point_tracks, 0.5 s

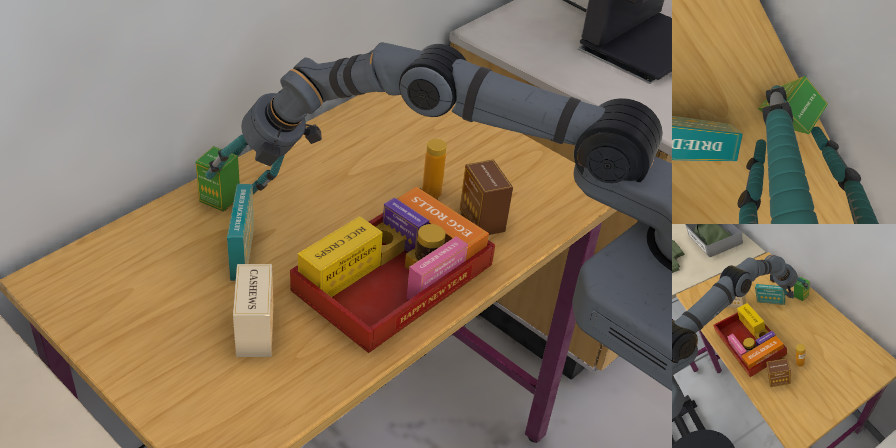R -193 -101 1824, -49 44 75, -70 -71 -5, 83. Base. Camera 1216, 2 -75 -66
0: (260.7, 138.1, 1.734)
1: (252.4, 189.3, 1.827)
2: (213.7, 150.6, 1.821)
base: (0.000, 0.000, 0.000)

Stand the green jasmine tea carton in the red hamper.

0: (260.5, 138.5, 1.735)
1: (248.5, 186.0, 1.828)
2: (216.7, 153.8, 1.823)
